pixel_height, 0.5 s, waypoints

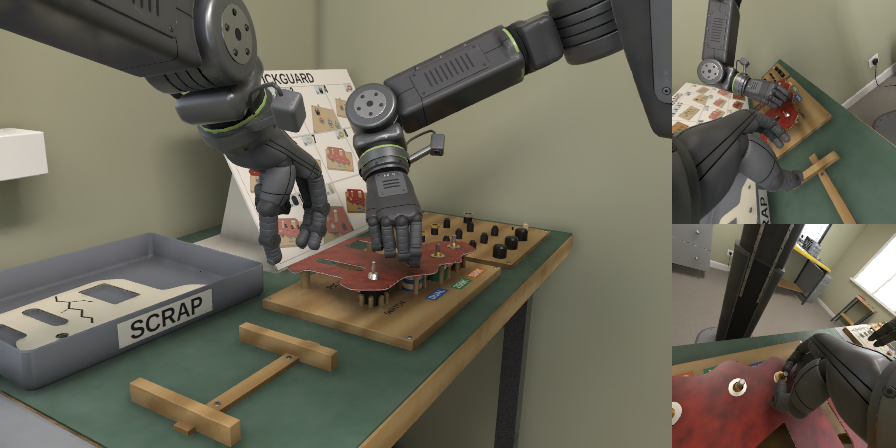R 94 243 696, 15 99 -2, 4 -3 -100, 5, tips 14 27 90, 15 52 91, 6 37 62, -8 34 55, -18 33 50. L -39 165 531, 0 100 0, -52 0 -85, 40, tips 13 -13 104, 20 -66 105, 6 -65 105, -8 -34 56, -18 -33 50. Base. Camera 273, 0 26 96, 100 -1 0

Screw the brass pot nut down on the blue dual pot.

R411264031500592499495t501504499i501495499m500500497r500500497l500500498 L292243108500500500499t500500500i500501500m500499500r499500500l500500500 B500500500
